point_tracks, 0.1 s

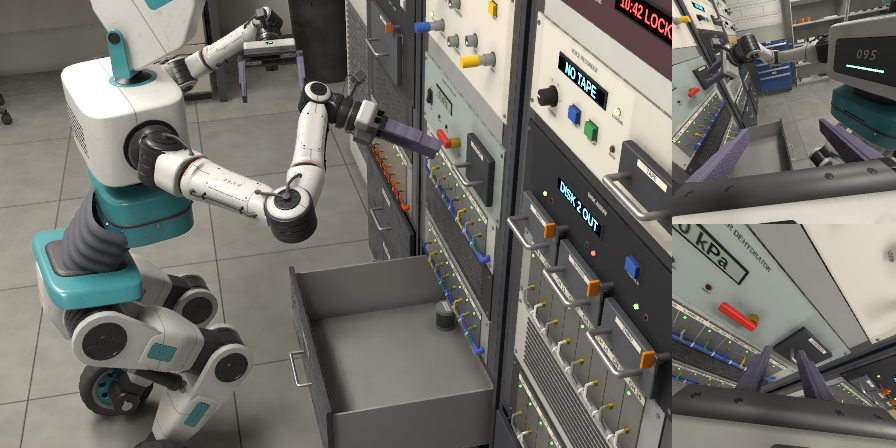R 197 -154 1765, 93 37 0, 5 -14 -99, 48. L -151 -315 2100, 10 81 -58, -99 9 -4, 128. Camera 1471, -4 -85 -53
0: (377.1, 125.0, 1.765)
1: (429.2, 150.8, 1.799)
2: (434.8, 143.3, 1.731)
10: (269.8, 58.0, 2.170)
11: (242.0, 95.4, 2.097)
12: (303.1, 90.0, 2.103)

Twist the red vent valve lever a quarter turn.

0: (373.4, 126.1, 1.794)
1: (426.0, 151.0, 1.822)
2: (431.2, 138.9, 1.756)
10: (269.8, 57.9, 2.170)
11: (241.9, 95.3, 2.097)
12: (303.1, 89.9, 2.103)
